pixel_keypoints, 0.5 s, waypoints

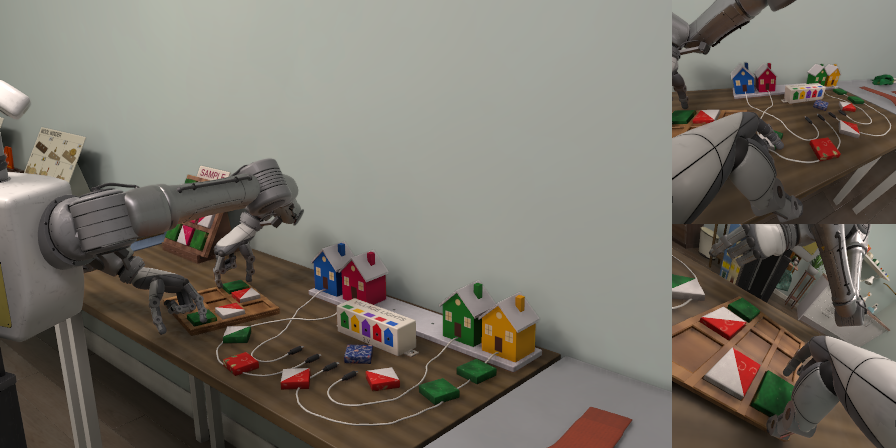R -267 148 1984, 4 96 29, -90 16 -41, 42, tips 12 11 134, 17 91 136, 7 48 70, -11 46 62. L -334 213 1642, 38 88 -28, -82 17 -55, 52, tips 11 -5 134, 17 -98 135, 7 -47 80, -11 -43 71. Base. Camera 745, -5 -96 -29

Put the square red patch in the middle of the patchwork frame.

R408505462426568463401579455t499494500i500506500m500499510r501498509 L372588468374672466407658469t500500500i500500500m500500500r500500499 B500500500
